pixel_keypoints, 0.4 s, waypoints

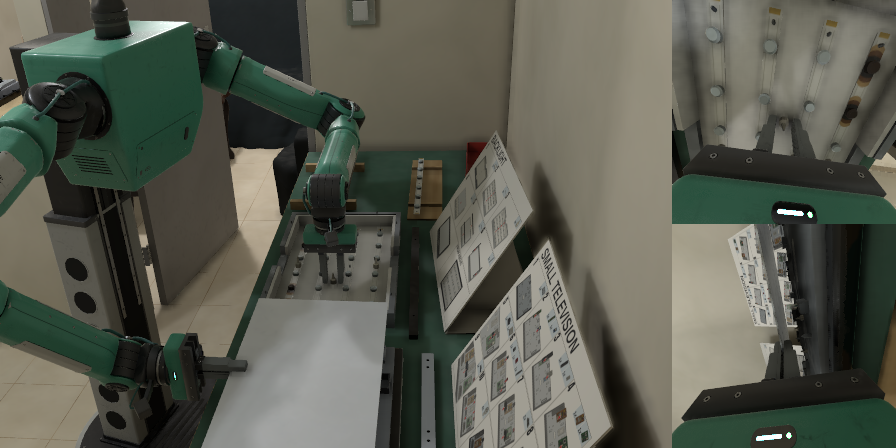R -163 246 1167, 99 1 -11, 4 88 46, 2. L -7 117 1520, 5 89 45, -99 0 13, 23. Base. Camera 814, -5 -89 -46

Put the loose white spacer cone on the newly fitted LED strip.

R336711500403708501405719499 L493503499491575498501576500 B500500500
